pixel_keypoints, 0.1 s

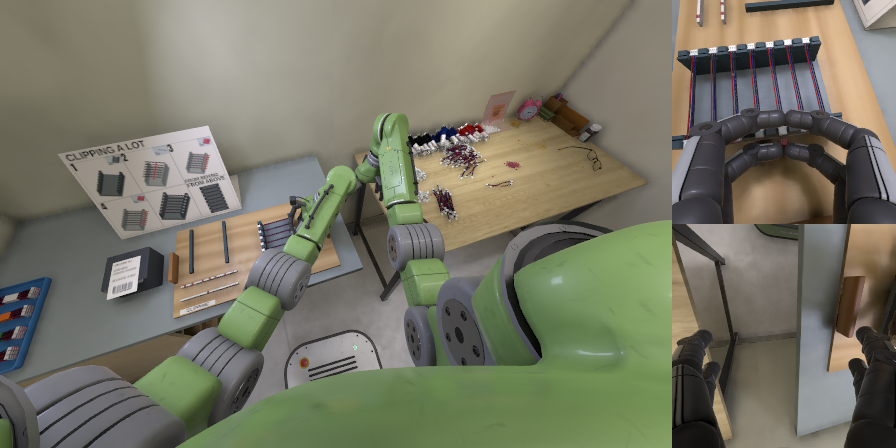R 82 -94 771, -24 58 78, -92 14 -38, 126, tips 19 -78 144, 18 79 144, -18 78 144, -18 -79 144. L -144 10 762, -64 49 59, -16 -84 52, 0, tips 18 7 130, 18 -6 130, -18 -8 130, -18 9 131. Base. Camera 710, 0 -53 -85

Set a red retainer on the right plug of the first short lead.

R535418500t500500500i500499500r500500500 L477478498457499500457507501t500499499i500502500m500503498r500497498 B500500500
